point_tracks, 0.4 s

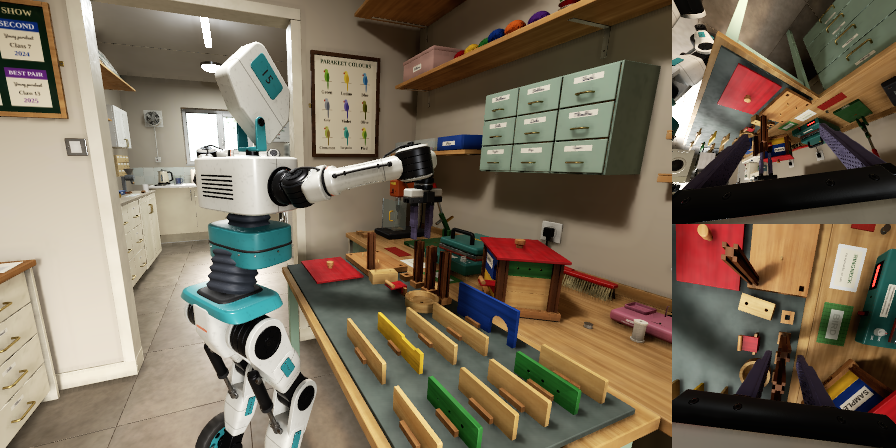R 302 40 1071, 0 98 20, 94 -7 34, 46. L -131 -139 1419, 67 73 -16, 42 -18 89, 128. Base. Camera 1240, 0 -98 -20
0: (421.4, 200.7, 1.047)
1: (411.7, 234.9, 1.060)
2: (427.2, 233.4, 1.082)
10: (291.0, 175.8, 1.439)
11: (314.8, 192.2, 1.485)
12: (299.1, 195.1, 1.353)
base: (0.000, 0.000, 0.000)

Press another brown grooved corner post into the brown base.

0: (420.3, 214.9, 1.058)
1: (410.8, 248.6, 1.072)
2: (426.2, 246.8, 1.093)
